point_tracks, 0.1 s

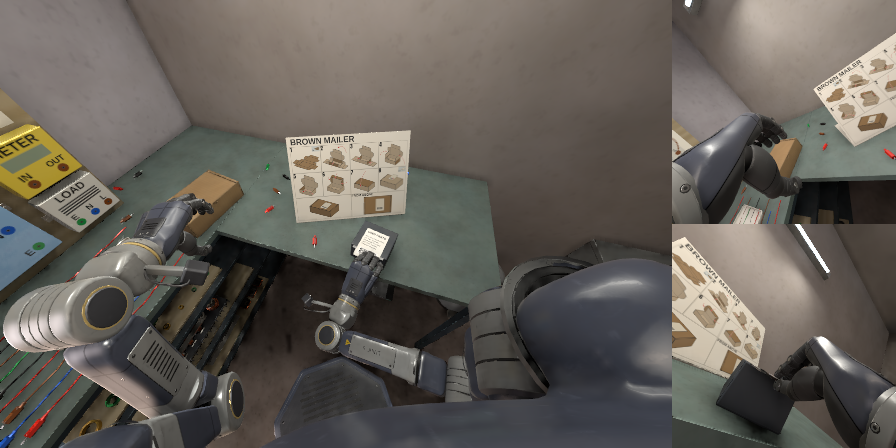R 90 101 670, 44 -37 82, 21 -84 -50, 0, tips 15 39 126, 21 54 127, 4 54 126, -13 52 122, -28 53 110. L -264 10 455, 1 15 99, 11 98 -15, 63, tips 15 -8 124, 21 -86 125, 4 -86 125, -12 -86 122, -27 -88 109. Base. Head -17 52. Camera 669, 0 -61 -79
0: (349.9, 280.1, 0.572)
1: (364.3, 259.3, 0.675)
2: (366.1, 254.1, 0.665)
3: (0.015, 0.039, 0.126)
4: (0.021, 0.054, 0.127)
5: (0.004, 0.054, 0.126)
6: (-0.013, 0.052, 0.122)
7: (-0.028, 0.053, 0.110)
10: (158.0, 217.7, 0.336)
11: (205.3, 248.5, 0.449)
12: (204.6, 208.2, 0.461)
13: (0.015, -0.008, 0.124)
14: (0.021, -0.086, 0.125)
15: (0.004, -0.086, 0.125)
16: (-0.012, -0.086, 0.122)
17: (-0.027, -0.088, 0.109)
base: (0.000, 0.000, 0.000)
head: (-0.295, 0.909)

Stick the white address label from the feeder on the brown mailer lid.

0: (350.1, 279.8, 0.572)
1: (364.5, 259.1, 0.676)
2: (366.3, 254.0, 0.666)
3: (0.016, 0.054, 0.119)
4: (0.020, 0.047, 0.123)
5: (0.004, 0.052, 0.124)
6: (-0.012, 0.049, 0.122)
7: (-0.028, 0.051, 0.110)
10: (158.4, 217.5, 0.337)
11: (205.5, 248.3, 0.449)
12: (204.8, 208.1, 0.462)
